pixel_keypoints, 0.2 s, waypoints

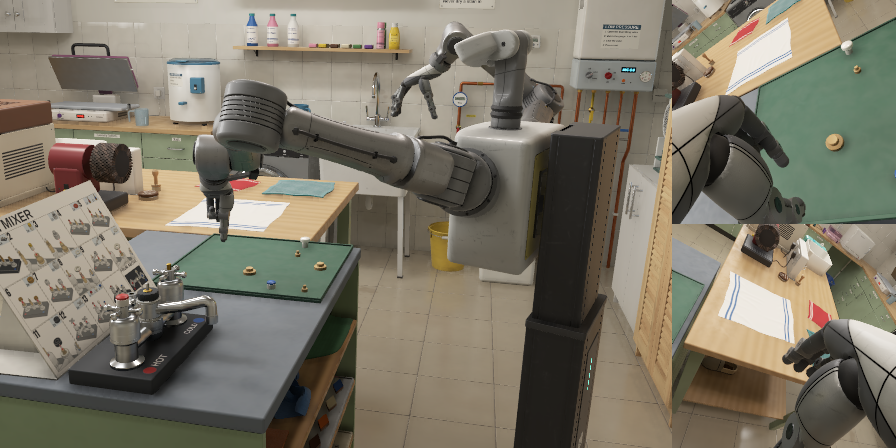R 228 -323 1907, -1 96 28, -86 -16 49, 104, tips 9 -10 133, 25 112 135, 7 113 135, -11 113 131. L -261 19 1530, -2 96 28, 14 28 -95, 21, tips 14 -25 134, 16 -77 136, 7 -47 80, -11 -43 71. Base. Camera 1464, 2 -96 -28

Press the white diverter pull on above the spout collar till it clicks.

R578271500596336500557332500 L410434559409507561413502555t500500500i500500500m500500499r500500500 B500500500
